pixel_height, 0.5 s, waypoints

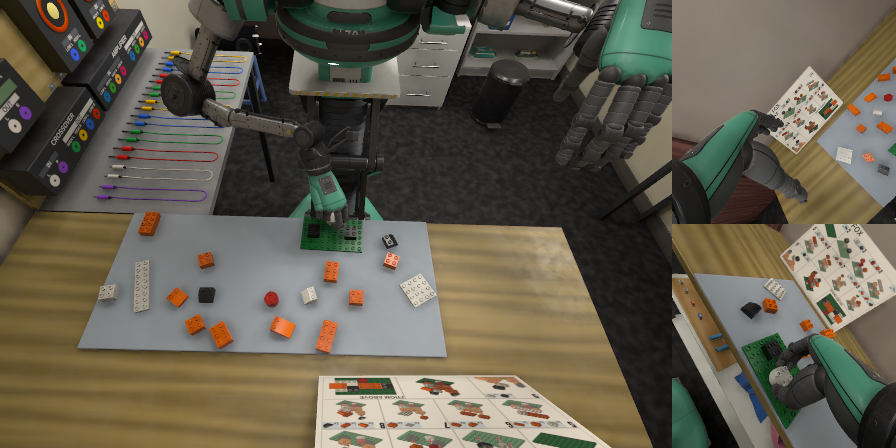R 13 687 447, -2 100 -1, 46 0 -89, 25, tips 15 27 124, 24 66 125, 7 68 125, -10 43 56, -22 42 51. L 288 254 308, 0 100 0, 28 0 96, 96, tips 15 12 123, 21 -106 124, 4 -106 125, -13 -107 122, -28 -104 102. Base. Camera 739, 2 85 53, 100 -3 0

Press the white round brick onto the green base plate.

R333216048500500500485t502512497i498494499m500494498r500500500l501499501 L566121486 B500500500
